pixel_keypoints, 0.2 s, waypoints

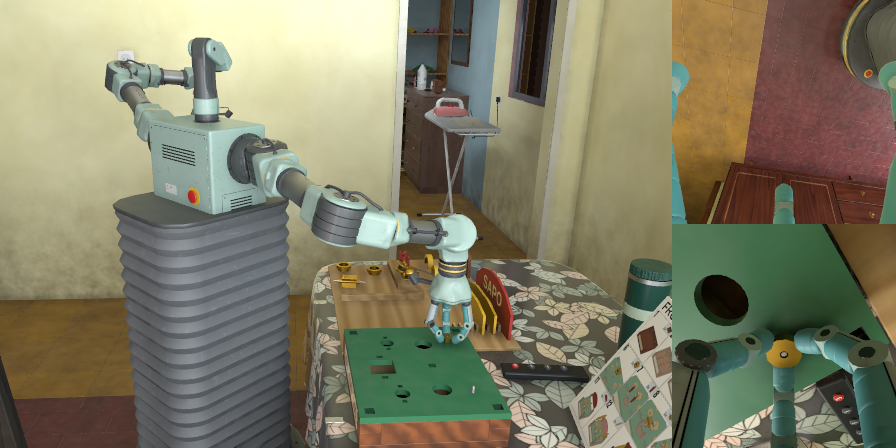R 249 249 1345, -1 95 30, 90 -12 41, 20, tips 0 -17 146, 15 9 146, -16 9 147. L -471 -278 2157, -1 95 30, 73 22 -65, 142, tips 0 82 147, 71 -41 147, -71 -41 147. Base. Camera 737, 1 -95 -30

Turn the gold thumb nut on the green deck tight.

R614590499603668495616659503t500499500i501501500m499501500 L368333500383388500356379500 B500500500
